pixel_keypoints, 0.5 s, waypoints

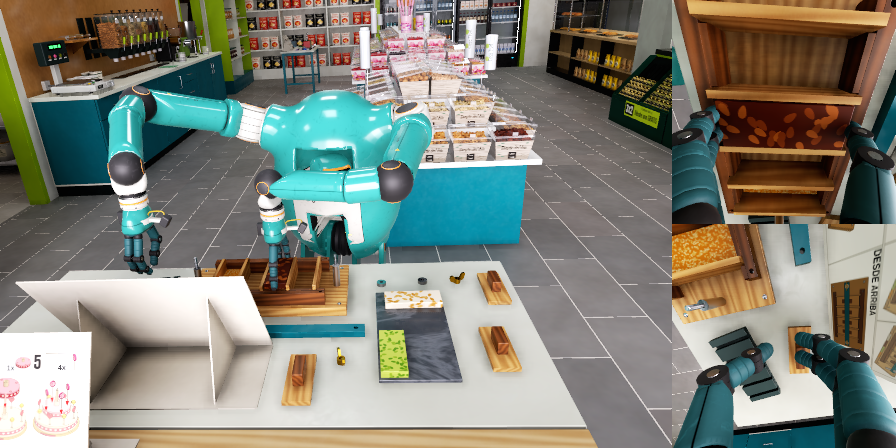R -438 93 1171, 5 91 42, -21 42 -88, 23, tips 0 -21 145, 12 20 147, -12 19 147. L -148 118 1298, 6 92 40, -6 40 -91, 126, tips 0 76 145, 12 -75 146, -12 -74 146. Base. Camera 696, -5 -91 -40

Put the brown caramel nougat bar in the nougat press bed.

R302488500317552497309564503t500501500i500500500m500501500 L438504501t500502499i500498499m500498499 B500500500
